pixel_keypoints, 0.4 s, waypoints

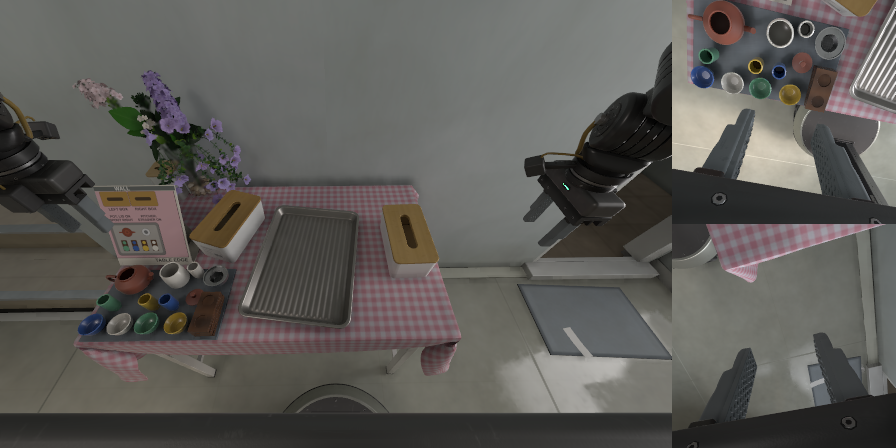R 396 8 479, 0 64 77, 2 -77 64, 50. L -439 1 434, 0 64 77, 100 0 0, 50. Base. Head 0 50. Camera 678, 0 -64 -76

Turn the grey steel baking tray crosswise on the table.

R663431626632513614637480595 L273431667332500633299499636 B500500500 E500500
